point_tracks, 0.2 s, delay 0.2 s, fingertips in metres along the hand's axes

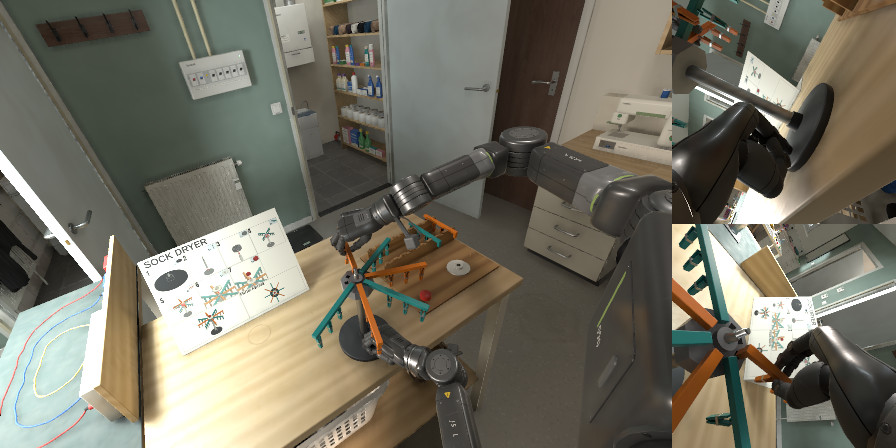R 31 64 791, -16 55 82, -97 6 -23, 8, tips 15 35 124, 24 57 125, 6 58 125, -10 42 58, -21 41 53. L 91 332 810, -53 58 62, 44 81 -38, 0, tips 21 -44 80, 17 -51 125, 6 -43 75, -10 -40 66, -22 -38 60. Base. Camera 758, -15 -82 -56
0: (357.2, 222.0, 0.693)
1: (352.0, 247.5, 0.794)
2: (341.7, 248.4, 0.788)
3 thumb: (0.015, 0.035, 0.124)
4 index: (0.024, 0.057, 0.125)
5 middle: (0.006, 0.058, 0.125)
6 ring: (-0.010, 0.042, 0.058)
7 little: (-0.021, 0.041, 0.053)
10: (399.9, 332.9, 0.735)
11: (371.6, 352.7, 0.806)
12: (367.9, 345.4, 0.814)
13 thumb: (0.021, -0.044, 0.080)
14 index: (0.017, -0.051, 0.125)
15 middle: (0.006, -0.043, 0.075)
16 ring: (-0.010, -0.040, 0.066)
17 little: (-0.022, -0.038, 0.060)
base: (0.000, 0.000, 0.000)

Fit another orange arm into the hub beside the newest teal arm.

0: (352.4, 223.8, 0.701)
1: (351.0, 250.0, 0.800)
2: (343.5, 251.0, 0.797)
3 thumb: (0.017, 0.052, 0.118)
4 index: (0.022, 0.049, 0.122)
5 middle: (0.005, 0.050, 0.121)
6 ring: (-0.010, 0.043, 0.056)
7 little: (-0.021, 0.042, 0.051)
10: (399.5, 335.2, 0.739)
11: (371.8, 355.4, 0.809)
12: (368.1, 348.1, 0.817)
13 thumb: (0.021, -0.045, 0.080)
14 index: (0.018, -0.048, 0.123)
15 middle: (0.006, -0.043, 0.076)
